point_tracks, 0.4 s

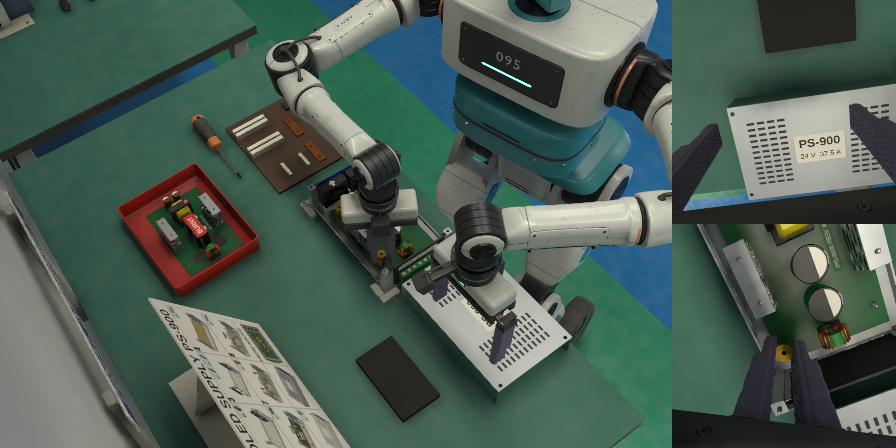R 85 57 1445, 8 57 81, 100 -8 -4, 16. L 209 157 1219, 8 57 81, -57 -64 51, 128. Base. Camera 1267, -8 -58 -81
0: (378.5, 215.9, 1.347)
1: (371.1, 253.9, 1.446)
2: (390.0, 252.4, 1.444)
10: (471.7, 283.5, 1.121)
11: (437.2, 290.1, 1.257)
12: (498.4, 356.4, 1.181)
base: (0.000, 0.000, 0.000)

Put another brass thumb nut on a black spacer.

0: (377.9, 216.0, 1.348)
1: (376.7, 249.9, 1.451)
2: (383.6, 256.6, 1.441)
10: (471.6, 283.6, 1.122)
11: (437.1, 290.2, 1.257)
12: (498.3, 356.5, 1.182)
